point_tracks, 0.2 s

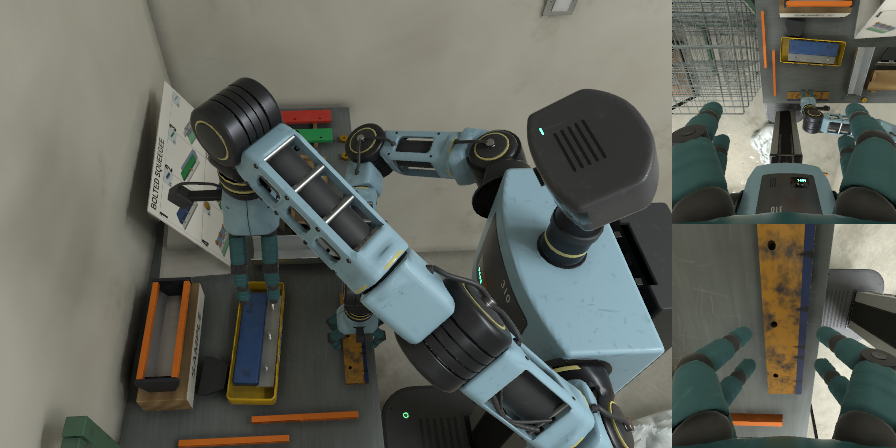R 40 246 1174, -3 58 81, 100 -3 7, 60, tips 19 -38 131, 19 38 131, -19 40 131, -19 -38 131. L -99 34 704, -1 61 79, -4 -79 61, 112, tips 19 66 131, 19 -66 131, -19 -66 131, -19 66 131. Base. Camera 1125, 1 -61 -80
0: (357.3, 311.2, 1.076)
1: (335.3, 336.6, 1.172)
2: (371.6, 334.9, 1.177)
3: (0.019, -0.038, 0.131)
4: (0.019, 0.038, 0.131)
5: (-0.019, 0.040, 0.131)
6: (-0.019, -0.038, 0.131)
10: (248.4, 188.4, 0.608)
11: (261.4, 209.6, 0.744)
12: (257.3, 292.7, 0.664)
13: (0.019, 0.066, 0.131)
14: (0.019, -0.066, 0.131)
15: (-0.019, -0.066, 0.131)
16: (-0.019, 0.066, 0.131)
base: (0.000, 0.000, 0.000)

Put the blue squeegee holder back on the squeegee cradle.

0: (343.1, 301.3, 1.043)
1: (322.5, 332.8, 1.132)
2: (358.4, 322.7, 1.148)
4: (0.019, 0.039, 0.131)
5: (-0.019, 0.038, 0.131)
6: (-0.019, -0.038, 0.132)
10: (248.5, 188.3, 0.609)
11: (261.5, 209.6, 0.744)
12: (257.4, 292.7, 0.664)
